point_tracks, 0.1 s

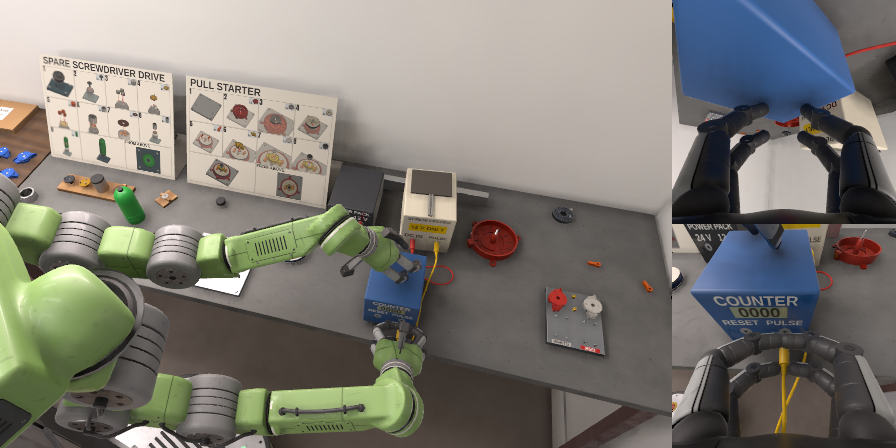R 138 233 995, 17 -27 95, 98 14 -13, 0, tips 19 -6 129, 18 4 129, -18 11 131, -18 -11 132. L 150 78 1016, 61 27 75, -40 -72 57, 33, tips 18 25 146, 18 -24 146, -18 -25 146, -18 25 146. Base. Camera 981, -2 -62 -79
0: (396.6, 361.8, 0.882)
1: (394.3, 329.9, 0.996)
2: (403.5, 331.5, 0.994)
3: (0.019, -0.006, 0.129)
4: (0.018, 0.004, 0.129)
5: (-0.018, 0.011, 0.131)
6: (-0.018, -0.011, 0.132)
10: (373.3, 245.8, 0.925)
11: (397.1, 249.1, 1.031)
12: (408.7, 267.6, 1.000)
13: (0.018, 0.025, 0.146)
14: (0.018, -0.024, 0.146)
15: (-0.018, -0.025, 0.146)
16: (-0.018, 0.025, 0.146)
base: (0.000, 0.000, 0.000)

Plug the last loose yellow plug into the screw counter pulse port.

0: (396.8, 359.2, 0.884)
1: (394.5, 327.7, 0.999)
2: (403.8, 329.3, 0.997)
3: (0.019, 0.009, 0.117)
4: (0.018, -0.020, 0.108)
5: (-0.018, -0.018, 0.108)
6: (-0.018, 0.018, 0.108)
10: (373.0, 248.5, 0.932)
11: (396.4, 251.5, 1.037)
12: (408.0, 270.1, 1.006)
13: (0.018, 0.025, 0.147)
14: (0.018, -0.025, 0.146)
